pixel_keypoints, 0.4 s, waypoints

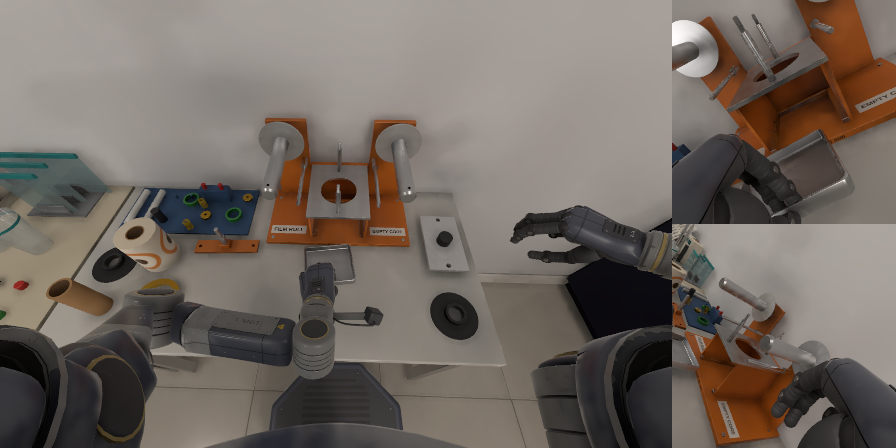R 361 40 475, -35 26 90, -66 -75 -4, 30, tips 14 25 124, 23 70 125, 6 69 126, -10 40 66, -22 39 60. L -14 147 625, 12 31 94, 16 93 -33, 0, tips 15 -40 124, 23 -53 126, 6 -54 125, -10 -41 57, -21 -40 52. Base. Head 0 54. Camera 671, 0 -58 -81

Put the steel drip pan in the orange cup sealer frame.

R774507501697543500682517501t500500500i500500500m500501500r500500500l500500500 L490542536499571518499555525t502482492i498511496m499508496r499499499l500498498 B500500500
